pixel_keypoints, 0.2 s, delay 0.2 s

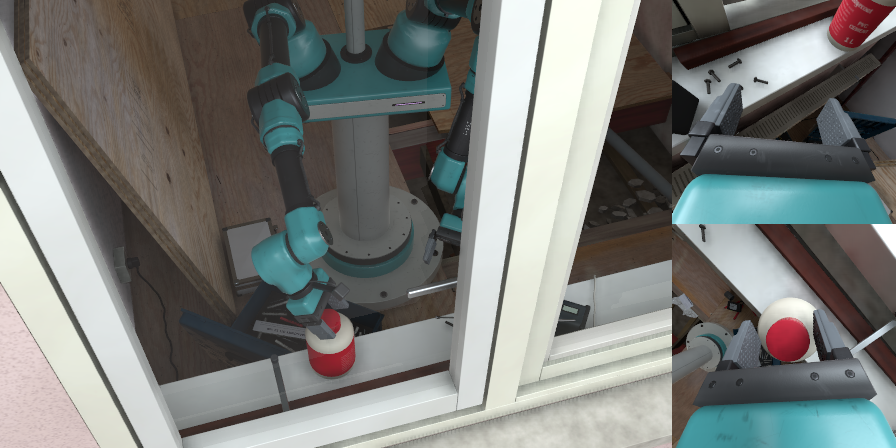R -8 190 1676, 54 67 51, -35 73 -59, 66. L 250 89 1828, -36 91 -19, -90 -29 33, 94. Camera 1549, -6 -65 -76

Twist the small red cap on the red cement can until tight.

R460585499498628492490655506 L630485500
